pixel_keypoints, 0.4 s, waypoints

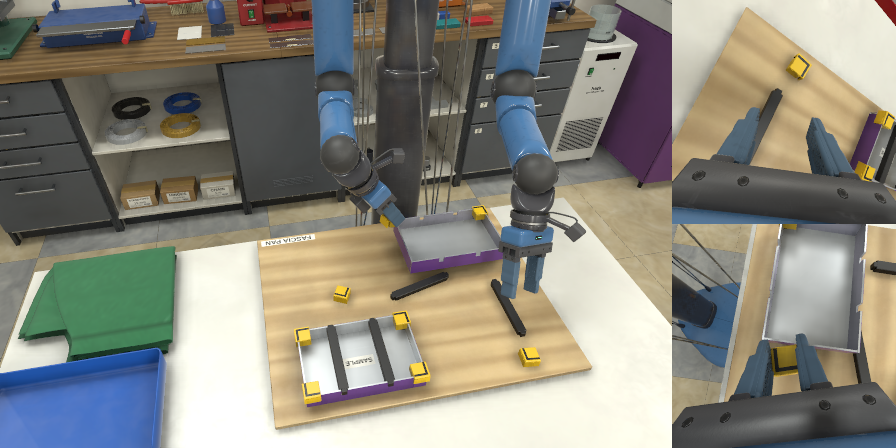R 127 -20 1086, 54 51 67, 46 50 -74, 29. L 358 125 946, -4 97 23, -86 9 -51, 56. Base. Camera 840, -2 -74 -68

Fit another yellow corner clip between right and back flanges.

R531435523564471503566478522 L689525492672621481704616465 B500500500
